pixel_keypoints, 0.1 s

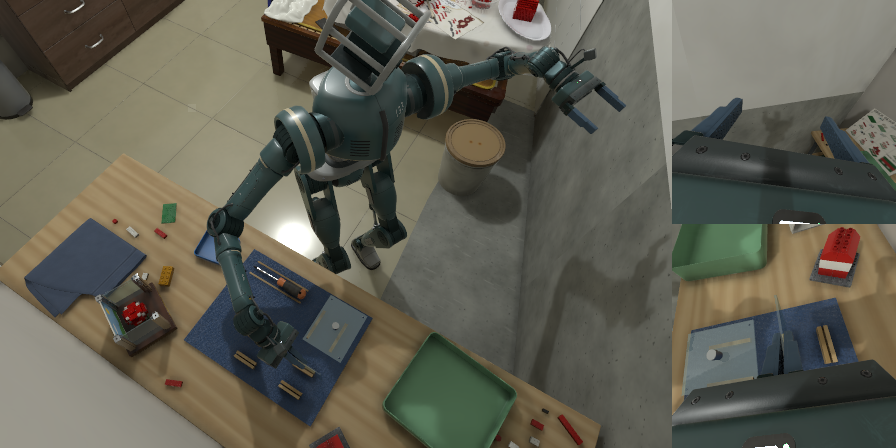R -96 384 1169, 60 66 44, -52 75 -42, 3. L 669 -266 1050, 62 75 -25, -78 54 -32, 110. Base. Camera 1308, 1 -48 -88

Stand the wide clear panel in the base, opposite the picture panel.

R436670498466702497463708500 L730291500 B500500500
